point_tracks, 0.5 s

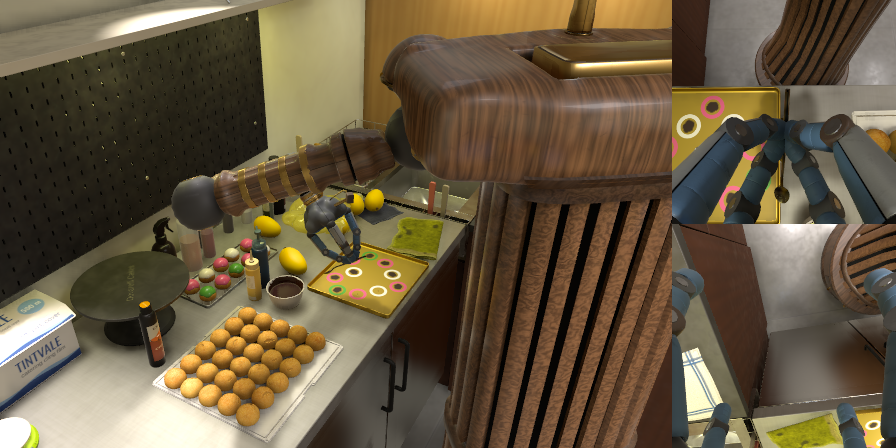R 703 -23 1607, 0 86 51, -100 5 -8, 195, tips 0 -110 179, 109 0 179, 0 109 179, -109 0 179. L 39 87 1526, 53 84 13, 11 9 -99, 0, tips 0 10 177, 9 2 178, -1 -8 178, -10 0 178. Base. Camera 1035, 0 -86 -51
0: (591.5, 176.9, 1.546)
1: (618.0, 213.1, 1.616)
2: (545.4, 216.8, 1.599)
3: (0.000, -0.110, 0.179)
4: (0.109, 0.000, 0.179)
5: (0.000, 0.109, 0.179)
6: (-0.109, 0.000, 0.179)
10: (325.7, 218.2, 1.509)
11: (350.0, 255.9, 1.516)
12: (349.0, 254.8, 1.535)
13: (0.000, 0.010, 0.177)
14: (0.009, 0.002, 0.178)
15: (-0.001, -0.008, 0.178)
16: (-0.010, 0.000, 0.178)
base: (0.000, 0.000, 0.000)

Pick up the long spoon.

0: (591.7, 177.0, 1.546)
1: (618.1, 213.2, 1.615)
2: (545.5, 216.8, 1.598)
10: (345.2, 242.7, 1.470)
11: (356.8, 283.7, 1.505)
12: (354.7, 280.6, 1.523)
13: (0.000, -0.005, 0.167)
14: (-0.015, -0.001, 0.161)
15: (0.001, 0.017, 0.161)
16: (0.016, 0.001, 0.161)
